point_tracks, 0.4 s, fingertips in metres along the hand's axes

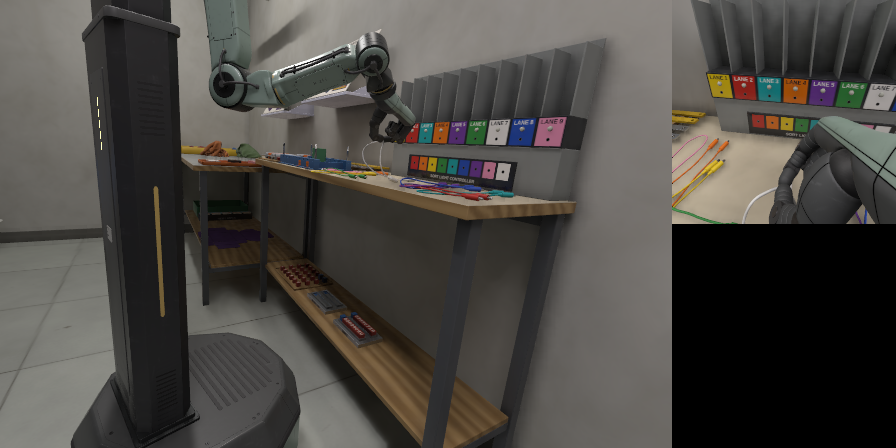R 134 -229 924, -24 68 69, 94 -2 35, 0, tips 23 45 129, 25 62 131, 8 54 76, -14 52 67. Base. Camera 934, 7 -97 -23
0: (398.0, 102.7, 0.842)
1: (379.0, 142.0, 0.921)
2: (385.2, 142.5, 0.928)
3 thumb: (0.023, 0.045, 0.129)
4 index: (0.025, 0.062, 0.131)
5 middle: (0.008, 0.054, 0.076)
6 ring: (-0.014, 0.052, 0.067)
base: (0.000, 0.000, 0.000)

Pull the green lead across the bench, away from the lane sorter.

0: (388.4, 116.6, 0.849)
1: (368.0, 155.0, 0.920)
2: (373.8, 155.3, 0.930)
3 thumb: (0.023, 0.051, 0.126)
4 index: (0.026, 0.055, 0.127)
